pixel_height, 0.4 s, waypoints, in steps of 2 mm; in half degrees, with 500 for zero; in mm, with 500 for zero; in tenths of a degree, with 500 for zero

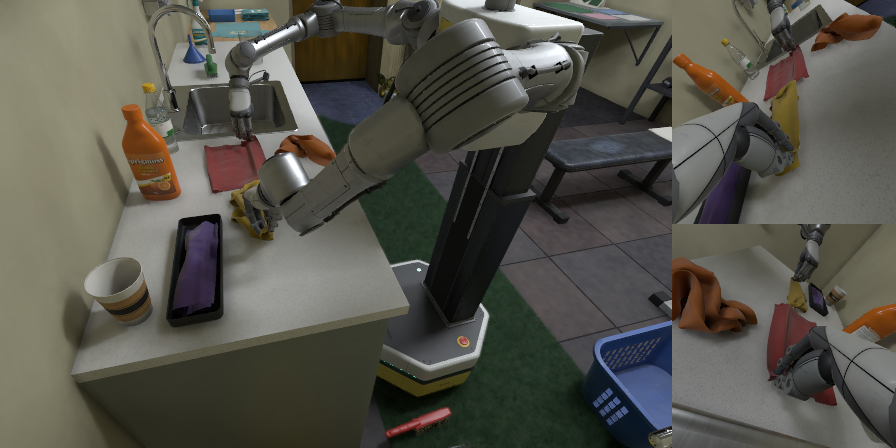R -283 560 1083, 0 100 -2, 8 -2 -100, 0, tips 18 49 133, 26 62 136, 6 56 133, -11 54 132. L -141 546 607, -2 100 1, 64 2 -77, 0, tips 18 -47 133, 25 -63 136, 6 -59 134, -12 -55 131. Base. Camera 1505, 2 66 75, 100 -3 0

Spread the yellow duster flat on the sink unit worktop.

R247134473500500500500t501511495i497489496m500499499 L269228481500499500500t501488495i498511496m500504498r500500500 B500500500
